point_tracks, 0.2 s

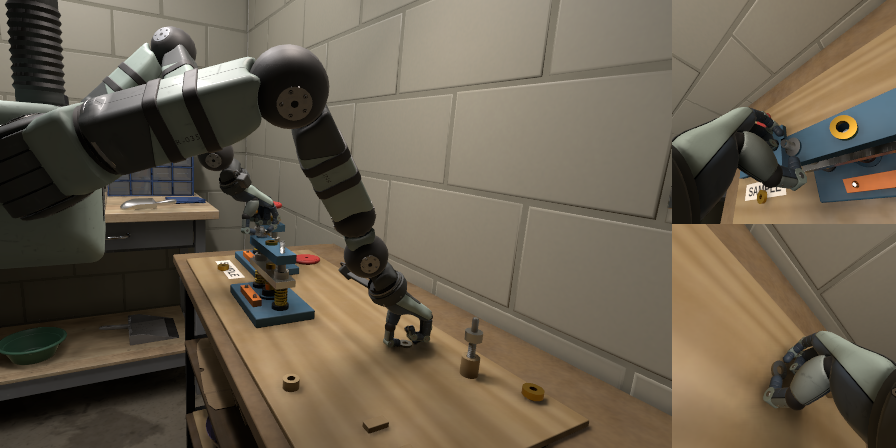R 125 218 731, -5 98 19, 94 -2 35, 14, tips 14 21 90, 14 58 91, 5 36 63, -8 34 55. L -164 23 906, 2 99 14, -64 12 -76, 22, tips 14 -15 91, 14 -63 92, 5 -37 60, -8 -34 53. Base. Camera 353, 6 -98 -19
0: (411.1, 281.1, 0.708)
1: (396.8, 346.7, 0.725)
2: (413.3, 344.3, 0.737)
3: (0.014, 0.021, 0.090)
4: (0.014, 0.058, 0.091)
5: (0.005, 0.036, 0.063)
6: (-0.008, 0.034, 0.055)
10: (258.1, 178.7, 0.889)
11: (252.9, 234.8, 0.890)
12: (267.7, 232.1, 0.922)
13: (0.014, -0.015, 0.091)
14: (0.014, -0.063, 0.092)
15: (0.005, -0.037, 0.060)
16: (-0.008, -0.034, 0.053)
base: (0.000, 0.000, 0.000)

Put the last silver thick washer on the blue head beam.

0: (410.4, 282.4, 0.708)
1: (397.0, 347.8, 0.725)
2: (411.1, 345.9, 0.736)
3: (0.014, 0.023, 0.090)
4: (0.015, 0.053, 0.091)
5: (0.005, 0.036, 0.062)
6: (-0.008, 0.034, 0.056)
10: (258.1, 177.5, 0.888)
11: (252.8, 233.7, 0.889)
12: (267.9, 231.0, 0.921)
15: (0.005, -0.037, 0.062)
16: (-0.008, -0.034, 0.055)
